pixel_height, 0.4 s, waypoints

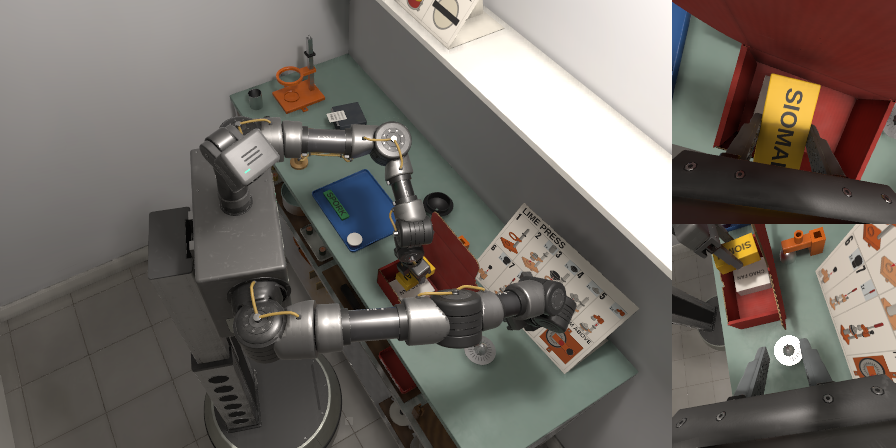R 443 1271 623, -24 87 43, 88 0 48, 39. L 237 1397 815, 21 97 15, 58 0 -82, 53. Base. Camera 1531, 0 81 58, 100 0 0

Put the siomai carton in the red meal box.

R504311260 L429298104500511500494 B500500500
